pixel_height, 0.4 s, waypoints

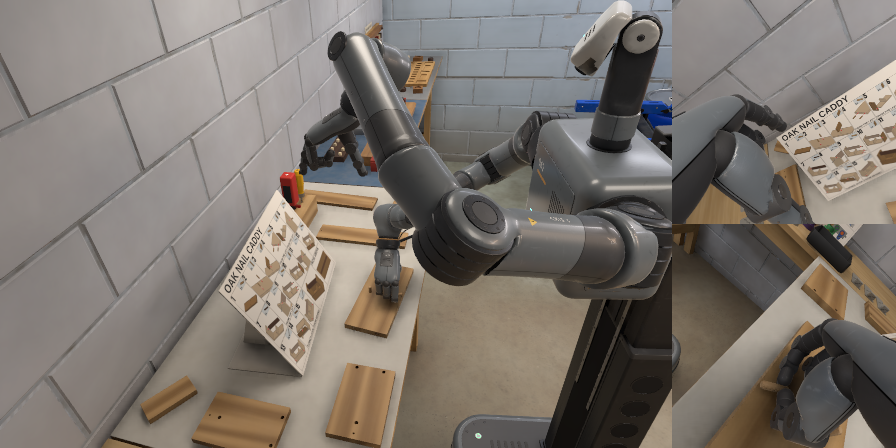R 82 876 903, 0 100 -1, -21 -1 -98, 0, tips 18 36 107, 25 55 109, 6 44 68, -13 41 61. L -43 402 766, 0 100 0, 99 0 -11, 71, tips 17 13 122, 29 -105 124, 6 -44 75, -13 -41 66. Base. Camera 892, -5 57 82, 100 8 0

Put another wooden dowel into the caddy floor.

R391291032500500499500t501503499i500497498m500500500r500501499 L331170491500500500501t500500500i500499500m500500500r500500500
